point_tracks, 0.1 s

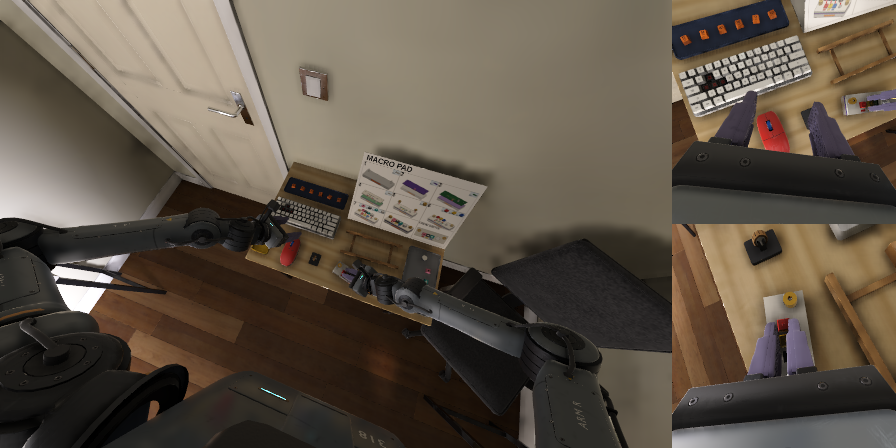R 45 188 844, -52 -4 85, 55 -78 31, 13. L -152 14 748, 45 -6 89, 65 71 -28, 60. Base. Camera 903, 0 -36 -93
0: (367.5, 281.2, 0.742)
1: (344.6, 276.7, 0.839)
2: (349.3, 269.3, 0.849)
10: (263.1, 230.3, 0.641)
11: (296.7, 235.8, 0.737)
12: (282.5, 218.6, 0.759)
base: (0.000, 0.000, 0.000)

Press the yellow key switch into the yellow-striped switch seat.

0: (367.5, 281.2, 0.743)
1: (345.5, 275.3, 0.842)
2: (348.4, 270.8, 0.848)
